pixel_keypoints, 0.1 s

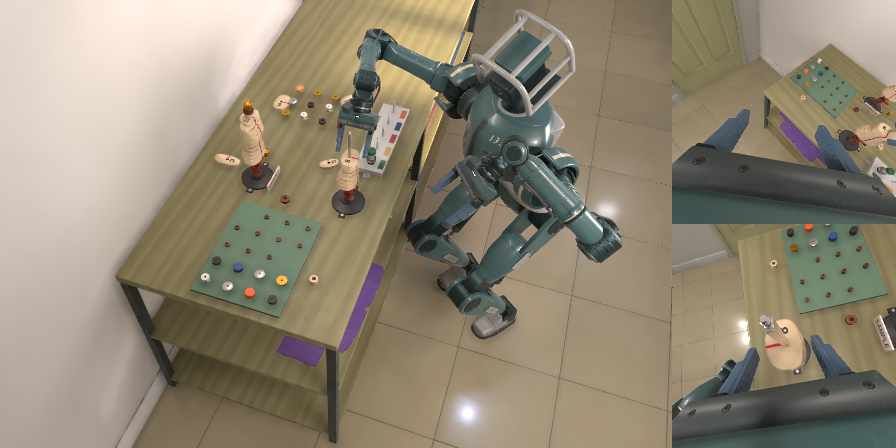R 47 -218 1920, -19 93 30, -94 -26 21, 72. L 262 -48 1559, -70 58 41, -27 -75 60, 91. Base. Camera 1585, 0 -62 -78

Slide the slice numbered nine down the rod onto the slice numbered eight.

R527310501533375499502362501 L646424500 B500500500
